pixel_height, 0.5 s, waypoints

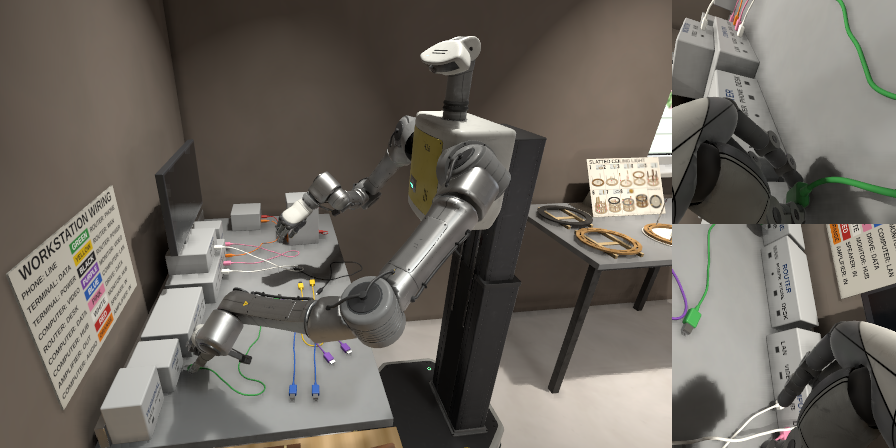R -166 610 1195, -37 87 33, -67 0 -74, 18, tips 15 26 134, 17 75 135, 7 47 80, -11 44 71. L -352 738 733, -53 84 -7, 14 0 -99, 4, tips 16 -36 134, 26 -63 136, 7 -49 68, -11 -47 60. Base. Camera 776, 1 42 91, 100 -1 0

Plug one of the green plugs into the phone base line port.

R285237166500500500501t500499500i500500500m500500500r500500499 L193364036500500500496t506489497i492509497m500500500r500500500 B500500500
